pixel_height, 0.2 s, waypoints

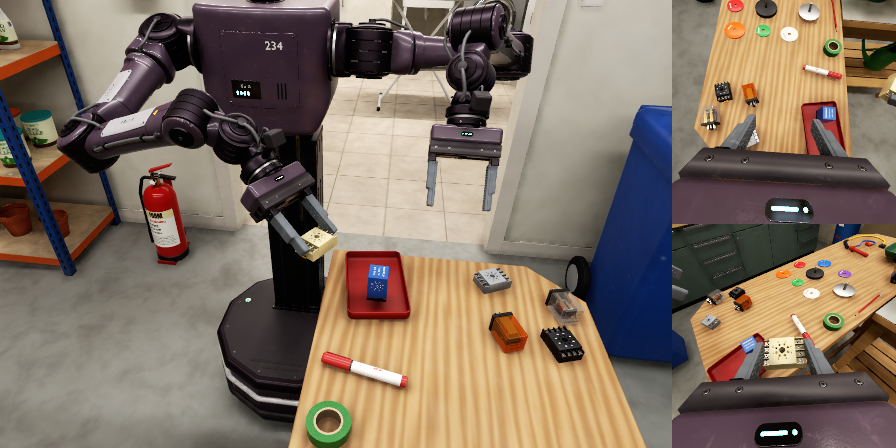R -31 444 590, 63 57 -53, -64 0 -77, 56. L 203 412 647, -9 82 -57, -99 0 16, 79. Camera 607, 0 58 82, 100 0 0

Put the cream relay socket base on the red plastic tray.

R357215163500506500490 L458201195500501500500
